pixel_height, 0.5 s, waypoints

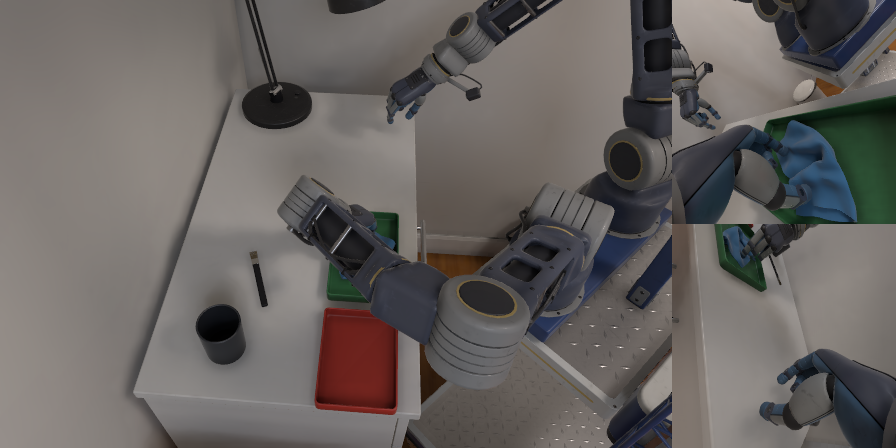R 136 730 927, -16 96 21, -91 -6 -40, 18, tips 13 18 105, 13 60 106, 5 36 63, -8 34 56. L 38 786 615, 0 100 0, -69 0 -72, 29, tips 12 -11 104, 13 -68 106, 5 -36 63, -8 -34 55. Camera 806, 0 76 65, 100 0 0

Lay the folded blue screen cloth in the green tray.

R399116076500500500501t500499500i500500500m500500500r500500500 L358248019499480500508t501506500i500496500m500500500r500500500
